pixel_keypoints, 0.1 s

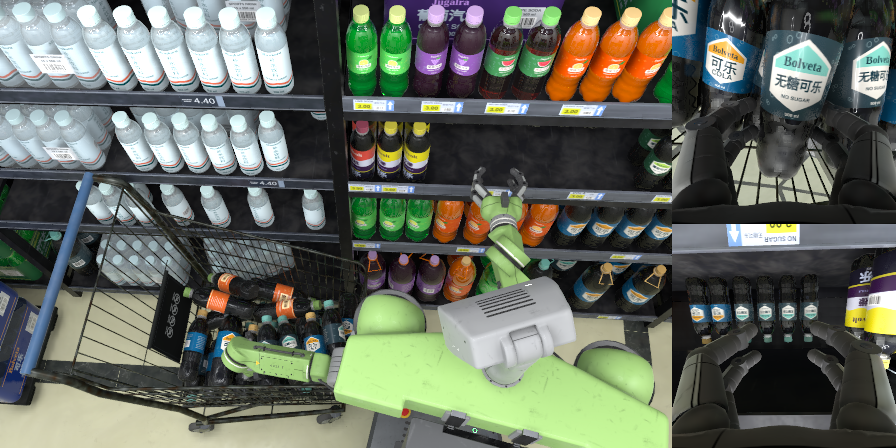R 398 -115 1441, 9 -74 67, -100 -4 9, 59, tips 18 -37 147, 18 37 147, -18 37 146, -18 -37 146. L -211 443 1788, 19 37 91, 95 -29 -8, 67, tips 18 44 146, 18 -39 147, -18 -39 147, -18 40 146. Base. Camera 2432, -5 -46 -88

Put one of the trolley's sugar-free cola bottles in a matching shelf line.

R663482500676430500640429501i500500500m500500500r500500500 L420703502443707503419718502t501498500i500500499m500501499r500499500 B500500500
